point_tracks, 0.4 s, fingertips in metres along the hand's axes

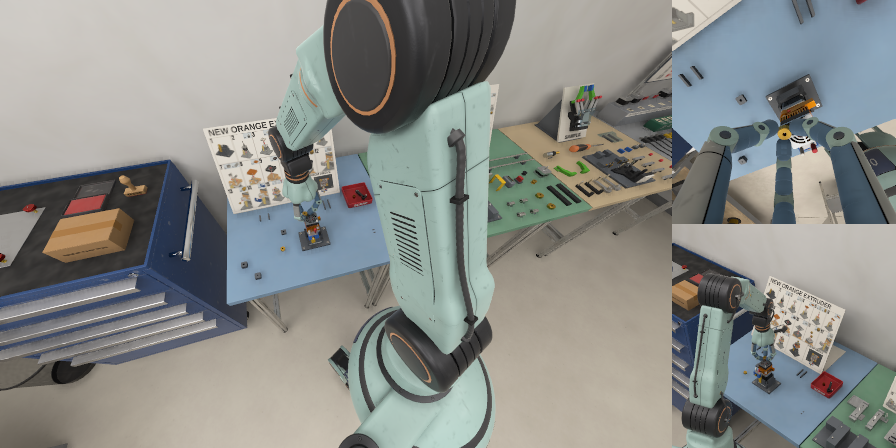R -97 -35 685, 0 57 82, 74 55 -38, 15, tips 0 -16 145, 14 8 146, -13 7 146. Base. Camera 678, 0 -58 -82
0: (298.2, 183.4, 0.587)
1: (299.5, 208.5, 0.692)
2: (307.4, 214.6, 0.678)
3 thumb: (0.000, -0.016, 0.145)
4 index: (0.014, 0.008, 0.146)
5 middle: (-0.013, 0.007, 0.146)
base: (0.000, 0.000, 0.000)

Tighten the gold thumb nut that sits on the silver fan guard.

0: (298.2, 183.4, 0.587)
1: (298.5, 208.2, 0.692)
2: (308.4, 214.9, 0.678)
3 thumb: (0.000, -0.018, 0.147)
4 index: (0.017, 0.010, 0.146)
5 middle: (-0.016, 0.010, 0.146)
